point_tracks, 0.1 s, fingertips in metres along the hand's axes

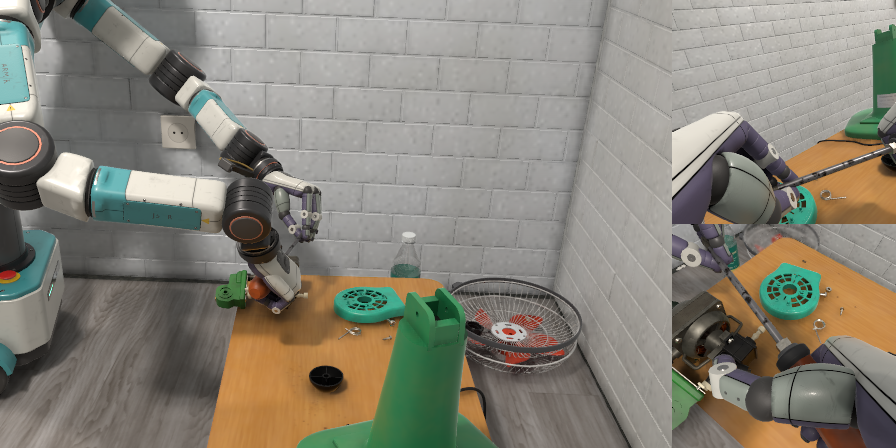R -129 125 1173, -48 64 59, 87 30 39, 0, tips 83 39 96, 20 31 77, 6 28 79, -8 26 77, -20 29 75. L -59 19 1278, 17 97 -19, -88 24 40, 0, tips 15 -44 121, 21 -55 121, 4 -49 122, -13 -47 119, -28 -50 106. Camera 951, 4 -91 -41
0: (290.1, 253.8, 1.102)
1: (252.5, 296.4, 1.169)
2: (263.4, 299.6, 1.177)
3 thumb: (0.083, 0.039, 0.096)
4 index: (0.020, 0.031, 0.077)
5 middle: (0.006, 0.028, 0.079)
6 ring: (-0.008, 0.026, 0.077)
7 little: (-0.020, 0.029, 0.075)
10: (291.7, 170.8, 1.301)
11: (297.7, 234.9, 1.282)
12: (307.2, 232.4, 1.274)
13 thumb: (0.015, -0.044, 0.121)
14 index: (0.021, -0.055, 0.121)
15 middle: (0.004, -0.049, 0.122)
16 ring: (-0.013, -0.047, 0.119)
17 little: (-0.028, -0.050, 0.106)

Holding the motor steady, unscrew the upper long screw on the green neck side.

0: (291.1, 254.3, 1.095)
1: (249.3, 294.3, 1.162)
2: (260.0, 298.4, 1.169)
6 ring: (-0.008, 0.025, 0.077)
7 little: (-0.019, 0.029, 0.075)
10: (291.7, 170.7, 1.301)
11: (297.7, 234.8, 1.282)
12: (307.2, 232.3, 1.274)
13 thumb: (0.017, -0.067, 0.109)
14 index: (0.020, -0.034, 0.112)
15 middle: (0.004, -0.045, 0.120)
17 little: (-0.028, -0.050, 0.107)
